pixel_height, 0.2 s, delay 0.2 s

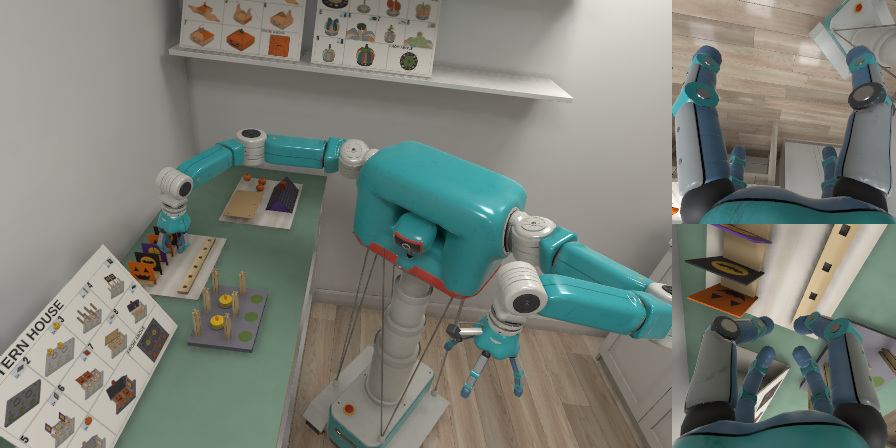R -390 784 941, -14 99 2, 86 13 -50, 30, tips 0 -22 123, 21 0 123, 0 22 123, -22 0 123. L 352 669 504, 0 100 0, -76 0 65, 126, tips 0 73 123, 73 0 123, 0 -73 123, -73 0 123. Base. Camera 934, 6 58 82, 100 -10 0

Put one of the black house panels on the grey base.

R149236158493531511501t500500500i500500500m500500500r499500500 L481367265 B500500500
